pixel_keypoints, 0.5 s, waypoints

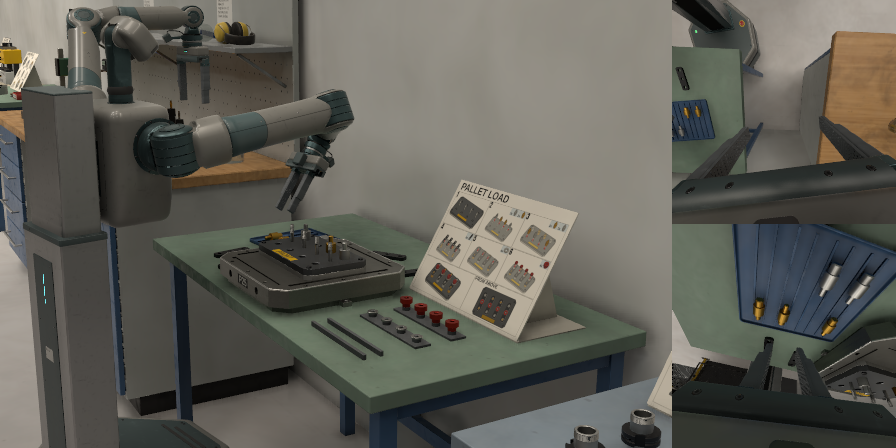R -145 -50 2641, -43 88 -19, 67 17 -72, 42. L -461 -409 2969, 0 97 24, -63 -18 75, 128. Base. Camera 703, 0 -97 -24

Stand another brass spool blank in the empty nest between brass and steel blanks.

R472452512443496511454503510 L357256500 B500500500
